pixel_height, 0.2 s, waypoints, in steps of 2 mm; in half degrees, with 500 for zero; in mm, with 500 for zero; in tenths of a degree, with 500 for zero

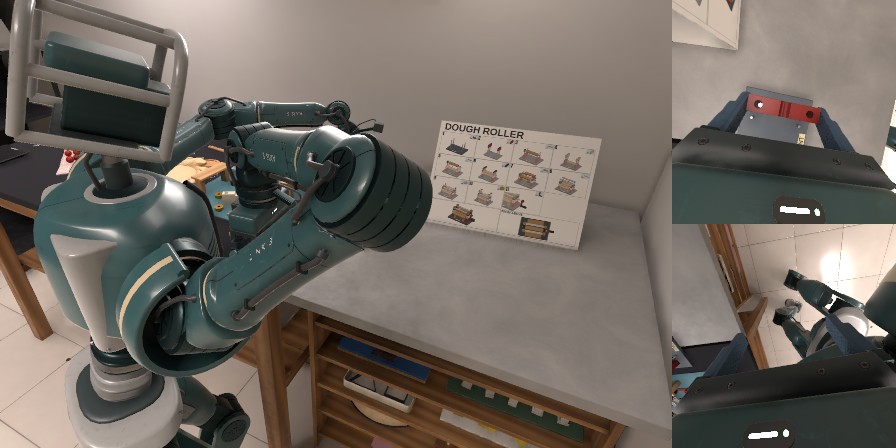R -118 439 589, 0 100 -1, -38 0 -93, 110. L 95 522 1052, 44 87 -23, -47 0 -88, 89. Base. Camera 1573, 0 52 85, 100 0 0

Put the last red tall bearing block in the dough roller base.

R266262567 L370194509500500500490 B500500500
